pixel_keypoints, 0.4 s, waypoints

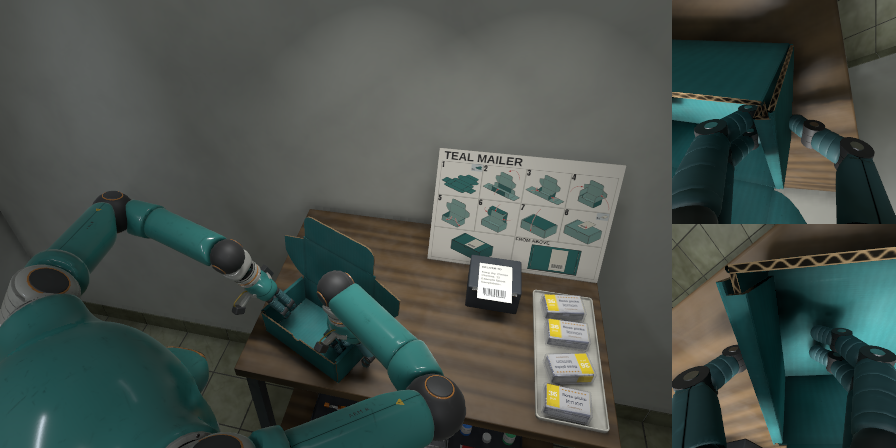R 39 288 1148, 16 70 70, -73 -39 56, 52, tips 0 -35 145, 12 34 146, -12 34 147. L -127 198 1244, 42 56 72, -69 -31 65, 9, tips 0 13 142, 12 -13 144, -12 -13 144. Base. Camera 1791, -6 -75 -65

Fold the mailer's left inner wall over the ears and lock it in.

R507651507531711503502682509t500500500i500522502m500499500 L431586499440614509456632499t500517503i500487502m500487502 B500500500
